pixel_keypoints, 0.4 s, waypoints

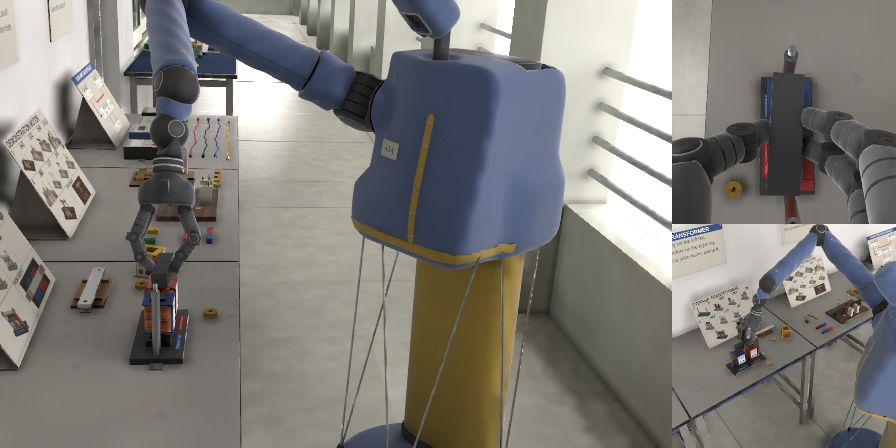R -339 76 1618, -2 99 -12, -100 -2 -6, 24, tips 0 -22 175, 15 24 178, -15 24 178. Base. Camera 780, 4 -94 -33

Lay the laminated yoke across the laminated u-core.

R325470503331561503317560502t500526488i500477492m500477491 B500500500
